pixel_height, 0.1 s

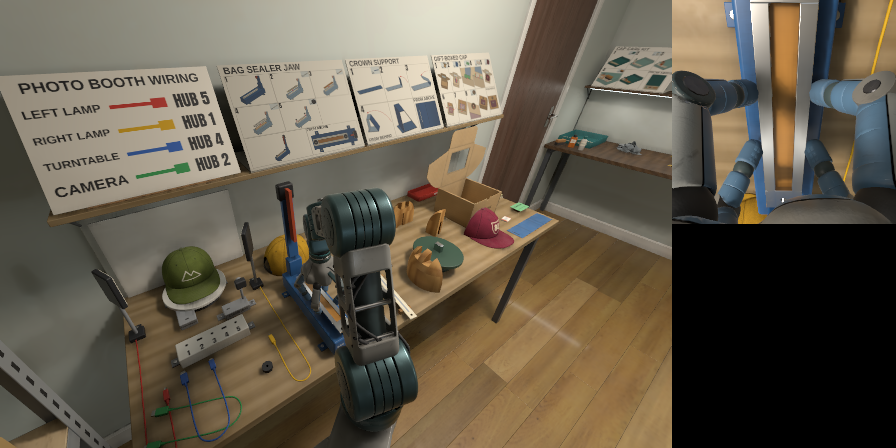R -43 659 600, 0 100 0, -98 0 18, 66, tips 0 -43 157, 43 0 157, 0 43 157, -43 0 158. Base. Head -52 33. Camera 750, 0 55 84, 100 0 0

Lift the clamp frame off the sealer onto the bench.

R321297091500500500481t500510497i484500495m500484495r516500495 B500500500 E500501
